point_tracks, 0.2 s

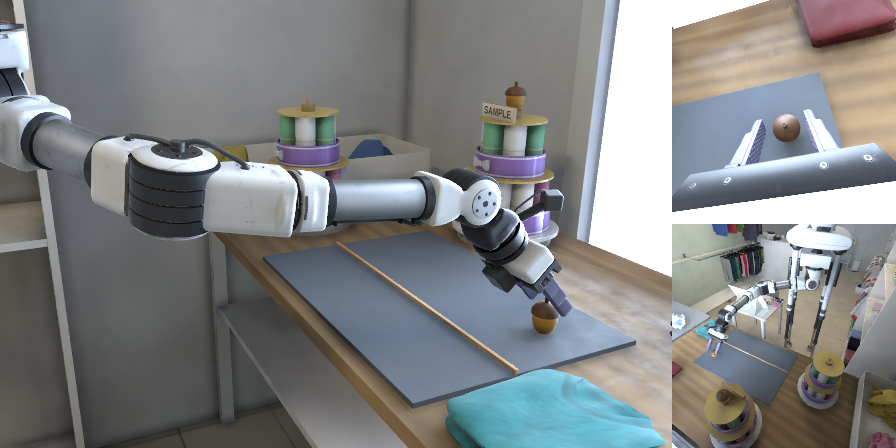R 301 105 934, 61 62 50, 43 27 -86, 54. Base. Camera 449, 0 -95 -31
0: (505.8, 245.9, 0.875)
1: (528.1, 287.4, 0.966)
2: (564.6, 306.5, 0.902)
base: (0.000, 0.000, 0.000)

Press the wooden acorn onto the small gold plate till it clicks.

0: (504.2, 260.0, 0.882)
1: (526.5, 300.1, 0.973)
2: (562.6, 319.9, 0.909)
